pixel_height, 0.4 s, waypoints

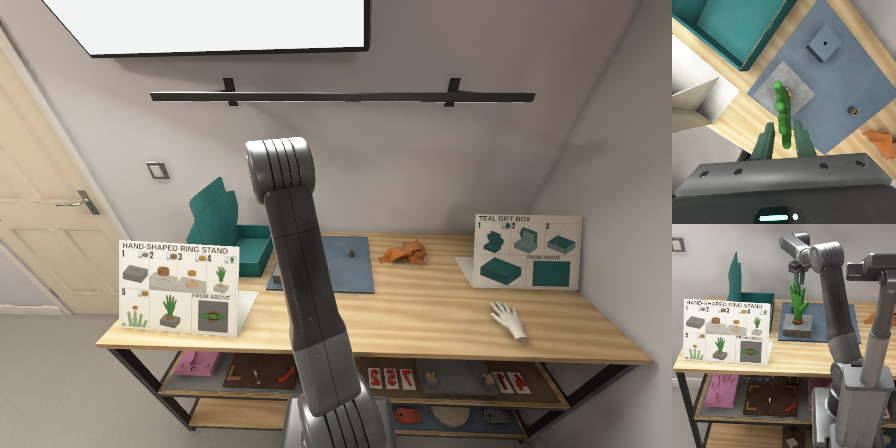R -176 424 719, 0 100 0, 72 0 69, 26. Base. Camera 722, 0 54 84, 100 0 0

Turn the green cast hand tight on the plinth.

R287211314500392500500 B500500500
